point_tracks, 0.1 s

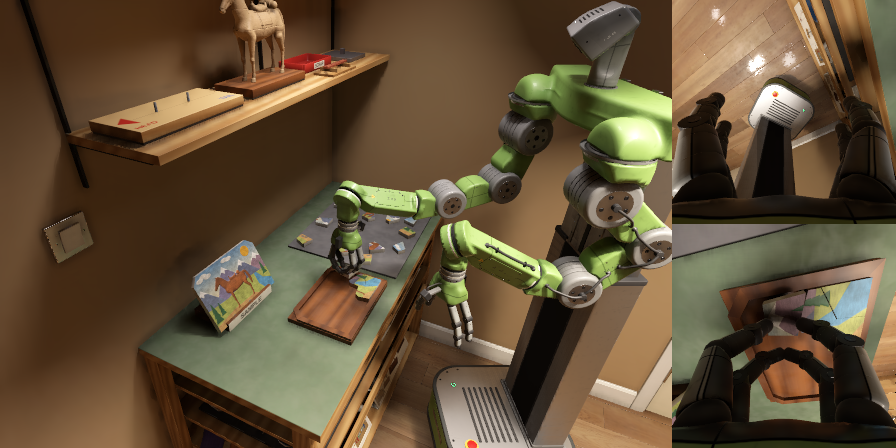R 28 142 1321, -4 87 48, 82 31 -49, 24, tips 18 -19 147, 18 21 147, -18 5 141, -18 -6 142. L 276 251 1076, -1 85 52, -50 -45 73, 126, tips 18 74 147, 18 -74 147, -18 -74 147, -18 74 147. Base. Camera 1680, 1 -85 -52
0: (346.0, 235.2, 1.263)
1: (338.1, 265.2, 1.332)
2: (349.7, 270.3, 1.311)
3: (0.018, -0.019, 0.147)
4: (0.018, 0.021, 0.147)
5: (-0.018, 0.005, 0.141)
6: (-0.018, -0.006, 0.142)
10: (448.7, 283.9, 1.014)
11: (422.8, 303.2, 1.130)
12: (462.0, 338.5, 1.023)
13: (0.018, 0.074, 0.147)
14: (0.018, -0.074, 0.147)
15: (-0.018, -0.074, 0.147)
16: (-0.018, 0.074, 0.147)
base: (0.000, 0.000, 0.000)

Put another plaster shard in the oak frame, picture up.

0: (345.6, 235.5, 1.263)
1: (339.8, 266.2, 1.329)
2: (347.3, 269.7, 1.314)
3: (0.018, 0.000, 0.139)
4: (0.018, -0.006, 0.135)
5: (-0.018, -0.005, 0.136)
6: (-0.018, 0.006, 0.136)
10: (448.6, 283.9, 1.014)
11: (422.8, 303.2, 1.130)
12: (461.9, 338.6, 1.023)
